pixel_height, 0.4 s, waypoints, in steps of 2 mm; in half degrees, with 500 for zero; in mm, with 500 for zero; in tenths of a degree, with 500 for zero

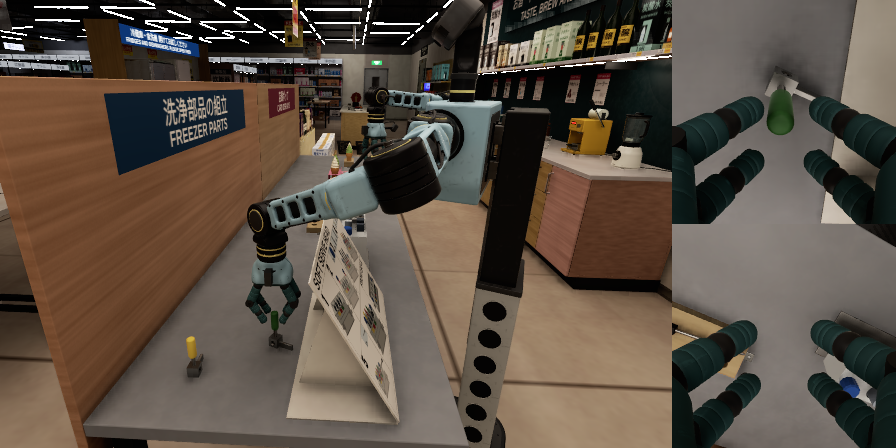R 143 254 1398, 0 100 0, 39 0 -92, 30, tips 19 -23 131, 19 23 131, -19 23 131, -19 -23 131. L -126 465 708, 0 100 0, 100 0 -3, 25, tips 19 22 130, 19 -19 130, -19 -20 130, -19 21 130. Base. Camera 1375, 1 34 94, 100 -2 0

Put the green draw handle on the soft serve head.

R373159560501500499501t500500500i500501500m500499500r500500500 L272324443500499500506t500502501i500496501m500497502r500503502 B500500500
